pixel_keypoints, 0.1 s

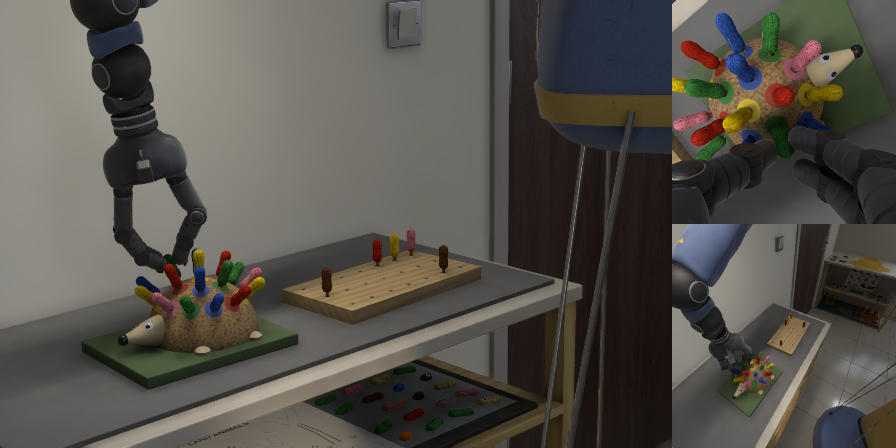R -235 40 1564, 18 93 33, -98 21 -6, 10, tips 0 -16 178, 15 13 177, -15 19 178. Base. Camera 1357, -3 -97 -25

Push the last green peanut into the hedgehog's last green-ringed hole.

R312422500338540500324544500t500513498i500490498m500500500 B500500500
